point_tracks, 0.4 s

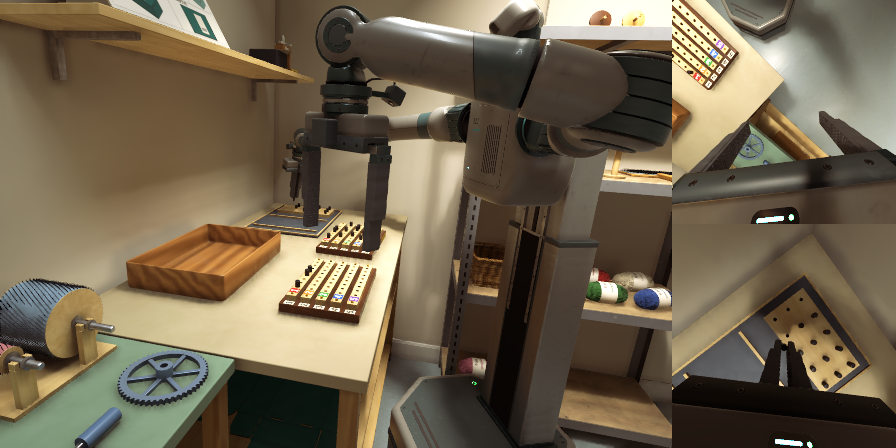R -186 -131 1792, -18 87 45, 85 -9 51, 11. L 4 8 596, -5 96 26, 64 23 -74, 128. Base. Camera 1229, 5 -96 -26
0: (297.0, 168.3, 1.738)
1: (290.2, 193.7, 1.784)
2: (296.5, 193.3, 1.800)
10: (341.9, 146.3, 0.565)
11: (372.7, 241.8, 0.542)
12: (308.3, 217.2, 0.651)
base: (0.000, 0.000, 0.000)

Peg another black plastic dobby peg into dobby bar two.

0: (298.2, 166.3, 1.623)
1: (291.9, 193.4, 1.673)
2: (298.0, 193.1, 1.685)
10: (341.7, 146.5, 0.564)
11: (372.5, 242.0, 0.542)
12: (308.1, 217.4, 0.651)
